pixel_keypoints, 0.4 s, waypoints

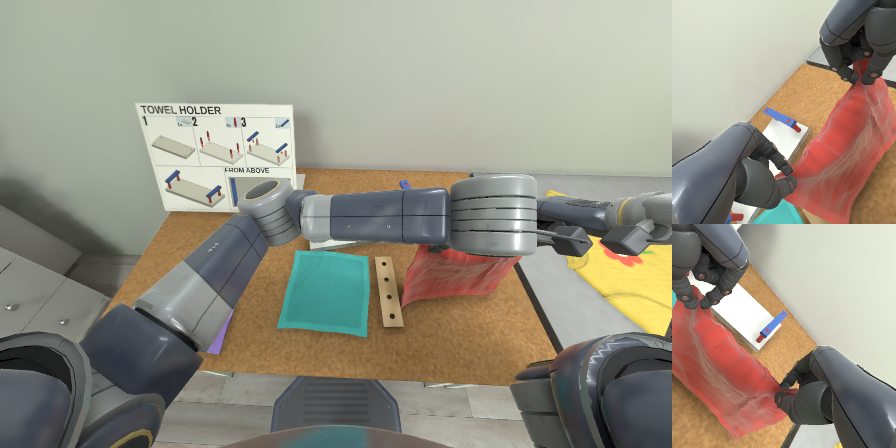R 362 37 435, 1 62 78, -30 -75 59, 0, tips 16 49 122, 16 64 125, 6 45 63, -10 43 56, -22 42 51. L 190 39 434, 0 62 79, -29 75 -59, 0, tips 16 -38 124, 16 -53 125, 6 -45 63, -10 -43 56, -22 -42 51. Base. Head 0 52. Camera 1375, 0 -62 -79

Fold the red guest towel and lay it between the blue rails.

R728374395678470419670459420t500502499i501493498m500500500r500500500l500500500 L605380378580476404580464407t500490497i501508497m500500500r500500500l501500500 B500500500
